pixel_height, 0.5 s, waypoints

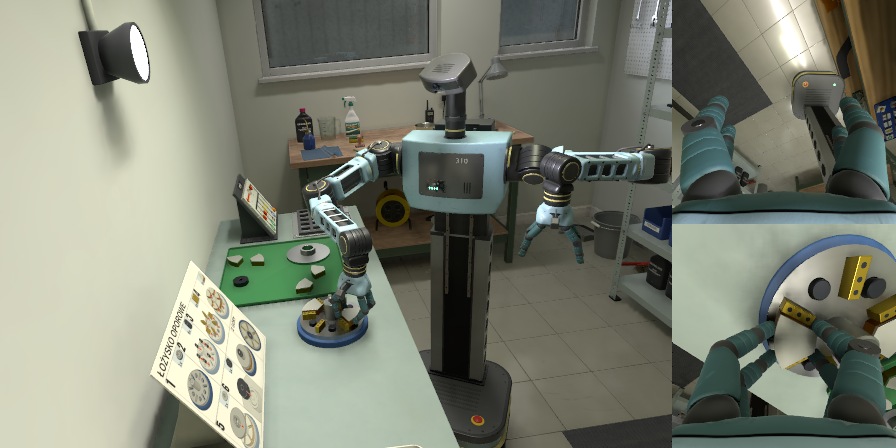R -11 727 1066, -8 100 5, -87 -10 48, 35, tips 18 -15 131, 19 37 132, -19 36 132, -19 -15 130. L 498 575 1058, 0 100 0, -91 0 42, 112, tips 19 66 131, 19 -66 131, -19 -66 131, -19 66 131. Base. Camera 783, -3 40 92, 100 8 0

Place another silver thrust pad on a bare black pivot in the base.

R353313056500500500525t500486500i500507499m500507499r500488500 L550251207
